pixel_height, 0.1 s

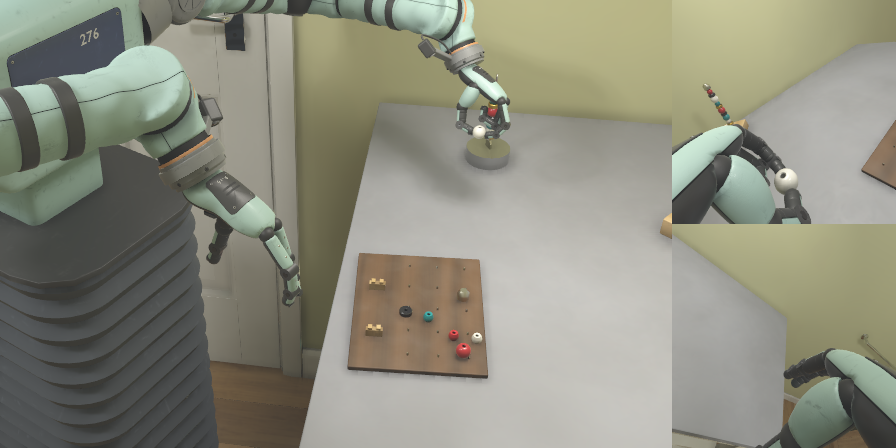R -81 566 682, 0 100 0, 84 0 -55, 81, tips 13 -10 103, 18 89 104, 3 90 105. L 232 727 1211, -17 91 -39, -91 0 42, 8, tips 15 -24 90, 15 -53 91, 6 -37 54. Base. Camera 875, 0 60 80, 100 0 0

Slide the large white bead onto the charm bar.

R251272309500500500500 L484115163501492500492t500497499i501505498m500500500 B500500500
